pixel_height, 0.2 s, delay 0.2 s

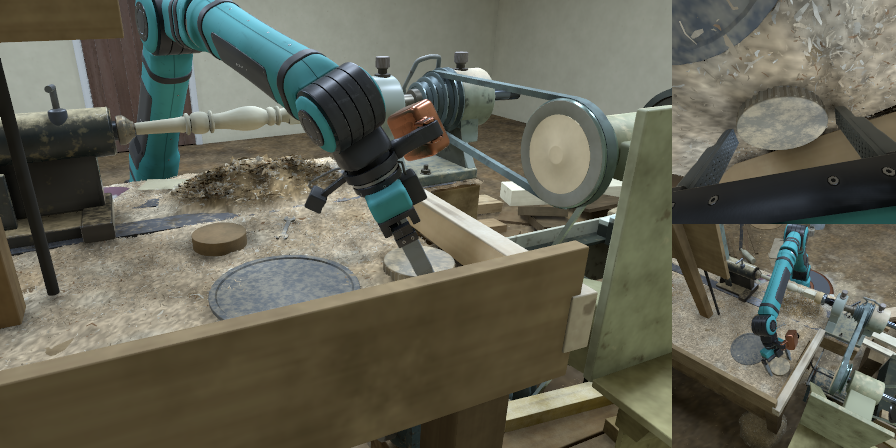R 103 310 620, 45 89 3, -8 0 100, 110. Camera 326, -1 38 92, 100 2 0

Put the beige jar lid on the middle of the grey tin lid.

R417258016500500500454
